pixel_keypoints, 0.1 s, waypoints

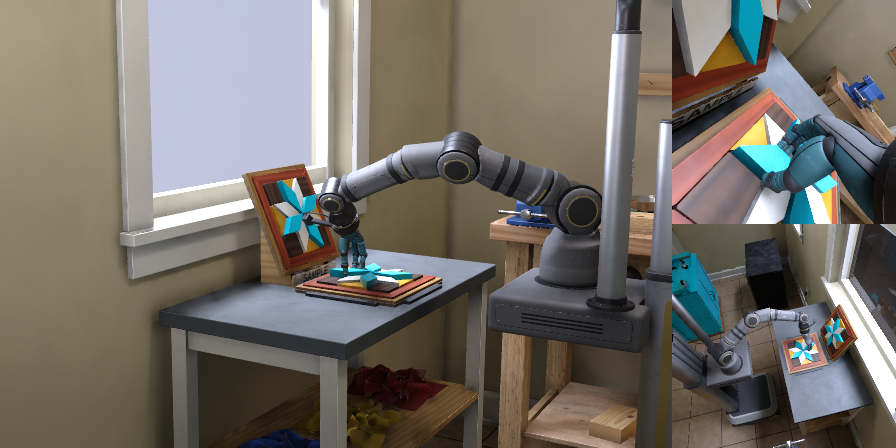R 37 106 2185, -2 99 16, 52 -13 85, 35, tips 13 14 105, 18 61 105, 3 62 105. Base. Camera 527, 1 -99 -17

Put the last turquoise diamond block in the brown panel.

R515491500508568498521561501t500497500i500502500m500502500 B499500500
